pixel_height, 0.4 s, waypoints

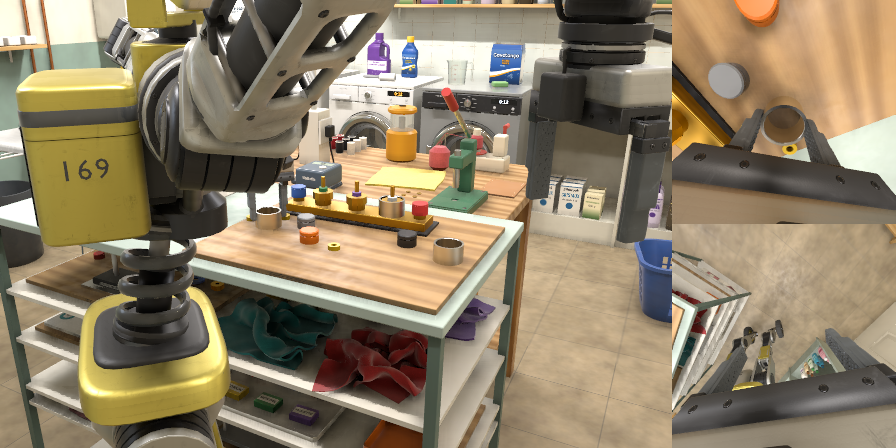R 213 168 511, 0 100 0, 33 0 -95, 110. L -151 438 1281, 0 100 0, -93 0 -37, 57. Base. Camera 482, 0 34 94, 100 0 0

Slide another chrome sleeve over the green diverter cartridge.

R580203314 L277185101500499500490 B500500500
